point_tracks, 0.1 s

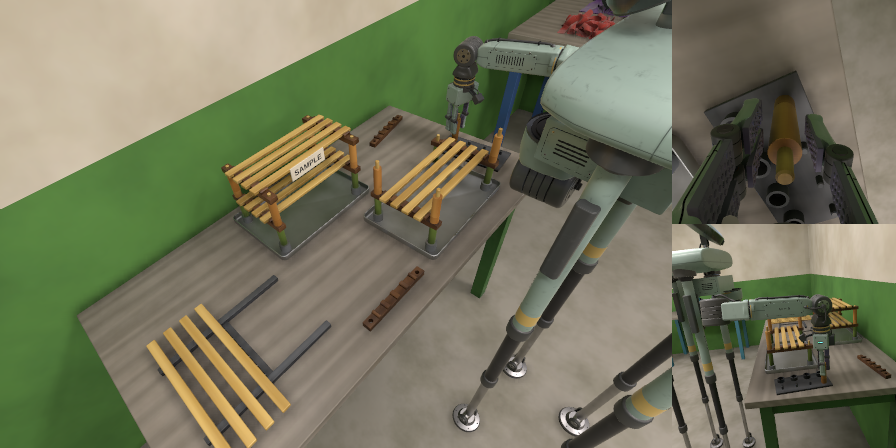R 417 -343 1259, 10 68 73, 88 -39 25, 35. Base. Camera 1552, -10 -68 -73
0: (461.1, 90.7, 1.171)
1: (449.4, 126.2, 1.252)
2: (462.0, 121.0, 1.266)
base: (0.000, 0.000, 0.000)

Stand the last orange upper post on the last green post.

0: (461.1, 90.6, 1.172)
1: (453.4, 124.4, 1.256)
2: (458.0, 122.5, 1.262)
